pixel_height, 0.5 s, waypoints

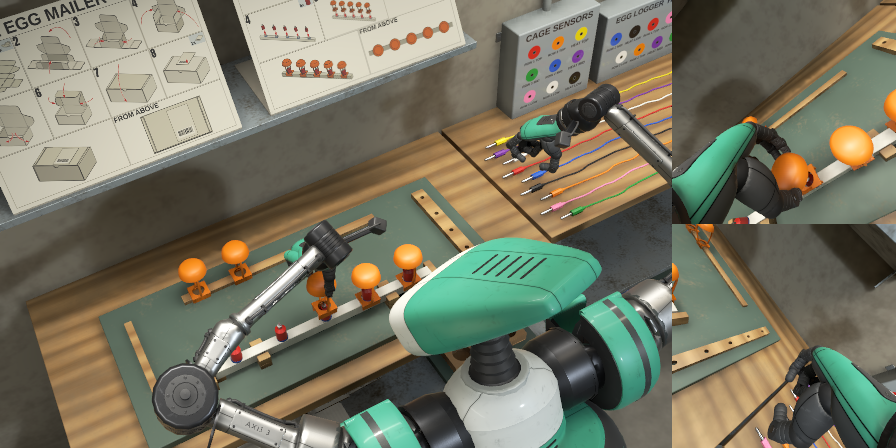R 307 1125 1237, -2 100 0, -80 -1 61, 18, tips 17 24 107, 17 70 108, 6 44 74, -10 40 66, -21 39 59. L -127 1144 977, 1 100 -3, 46 -3 -89, 45, tips 16 -17 124, 23 -77 126, 5 -77 125, -10 -43 56, -22 -42 51. Base. Camera 1306, -6 71 70, 100 9 0

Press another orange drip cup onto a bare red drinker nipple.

R531165182500500500501t500500500m500500501r500500500l500500500 L322291130500500499486t503466491i498517497m501518495r500500500l501500500 B500500500
